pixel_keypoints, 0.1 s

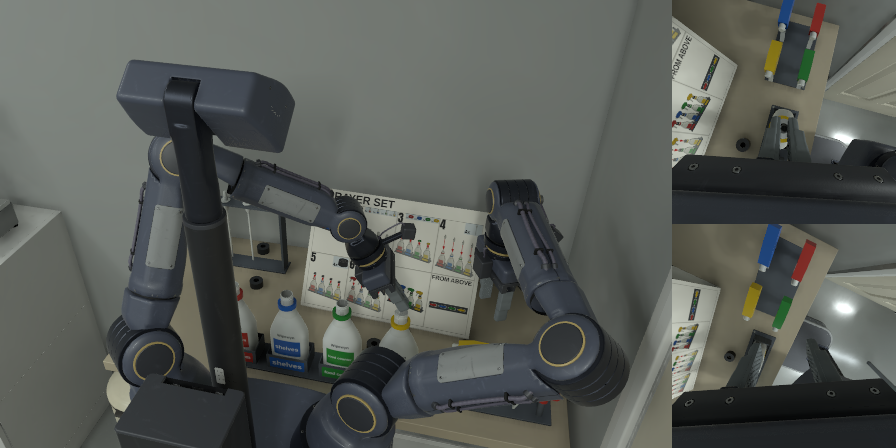R 288 145 1111, 0 82 57, 23 55 -80, 52. L 130 155 1196, 50 73 46, -7 56 -82, 8. Base. Camera 1891, -1 -82 -57

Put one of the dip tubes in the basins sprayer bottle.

R665539500 L536551500565628492564602508 B500500500
